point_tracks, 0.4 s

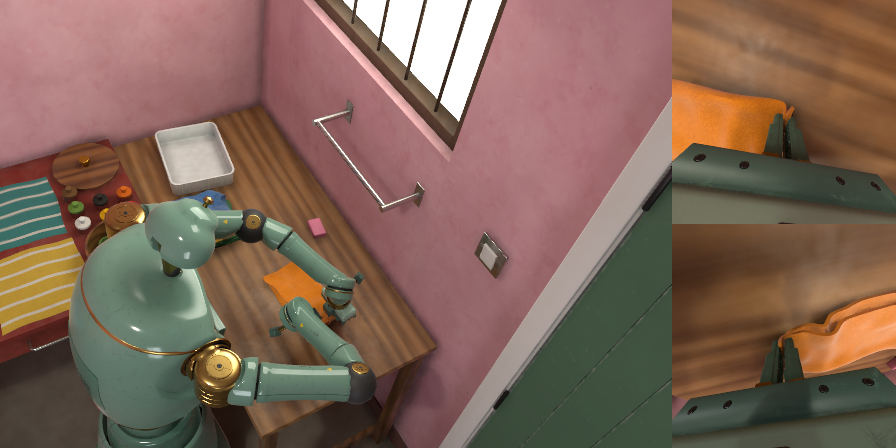R -70 304 1886, 15 33 93, -57 -74 35, 5. L 5 270 1925, -3 48 88, 56 73 -38, 5. Base. Camera 1672, 12 -63 -77
0: (302.7, 319.7, 1.774)
1: (313.2, 330.8, 1.881)
2: (308.5, 324.1, 1.890)
10: (338.0, 298.6, 1.820)
11: (339.1, 317.2, 1.920)
12: (334.3, 310.5, 1.930)
base: (0.000, 0.000, 0.000)

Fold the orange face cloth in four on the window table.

0: (302.3, 316.7, 1.770)
1: (312.1, 327.7, 1.879)
2: (308.3, 322.2, 1.886)
10: (337.3, 295.7, 1.817)
11: (338.2, 314.1, 1.918)
12: (334.4, 308.8, 1.926)
